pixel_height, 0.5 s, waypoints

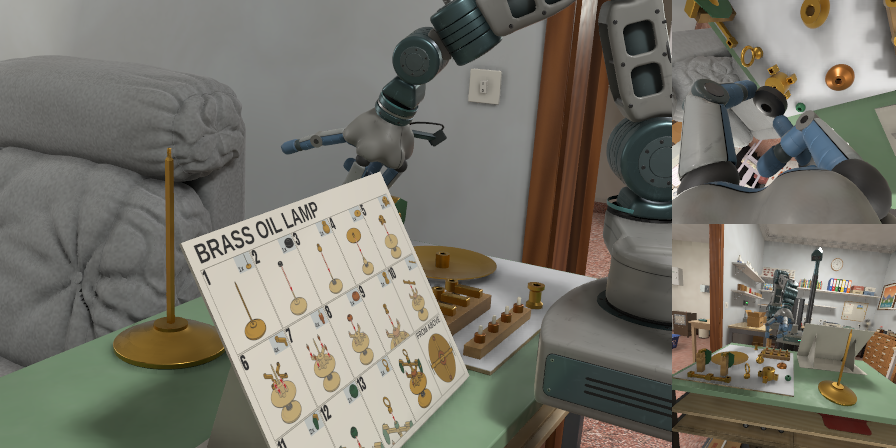R 36 314 1312, -34 88 32, -40 18 -90, 33, tips 0 -58 158, -24 0 99, 0 -6 143, -126 0 136. Base. Camera 498, 1 26 96, 100 -4 0

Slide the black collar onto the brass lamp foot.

R250155265491443500485t500510499i500500500m500492493r500500500 B500500500
